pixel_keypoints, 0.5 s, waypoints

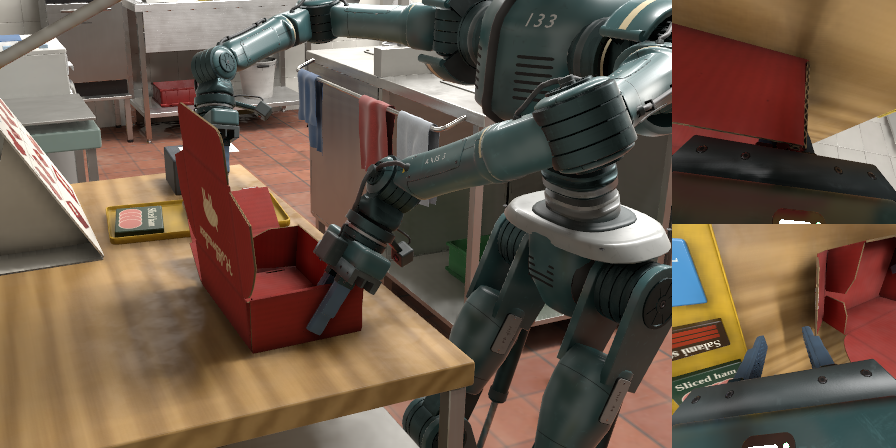R -201 -63 1408, 4 99 -12, 44 -12 -89, 50. L -29 127 1102, -51 86 6, 41 31 -86, 15. Base. Camera 523, 0 -94 -34

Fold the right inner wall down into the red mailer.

R390373478385486471402466463 L524531502482655502472639501 B500500500
